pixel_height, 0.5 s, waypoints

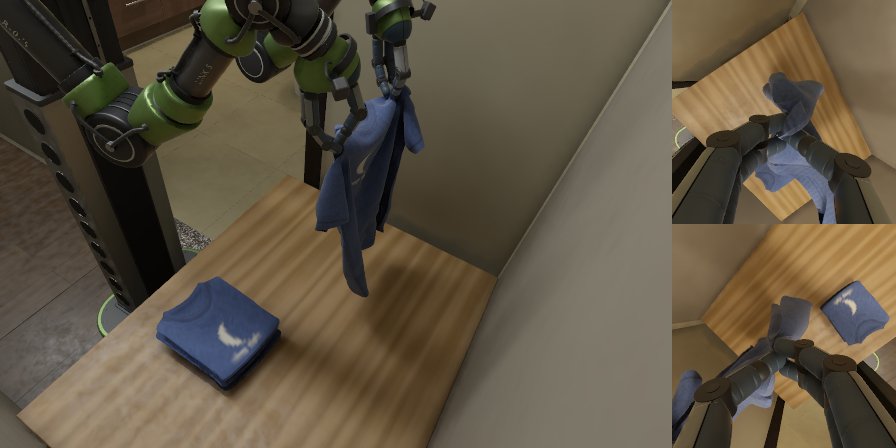R 33 390 532, 17 98 -10, -94 13 -33, 0, tips 0 -7 144, 12 0 146, -12 1 146. L 139 390 709, 21 97 -13, 34 -19 -92, 0, tips 0 8 146, 12 -4 147, -12 -4 146. Base. Camera 903, 7 73 68, 100 -9 0

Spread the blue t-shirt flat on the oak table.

R333140513500499500501t500531479i500474484m500474484 L392086513500499500500t500465476i500528483m500526484 B500500500
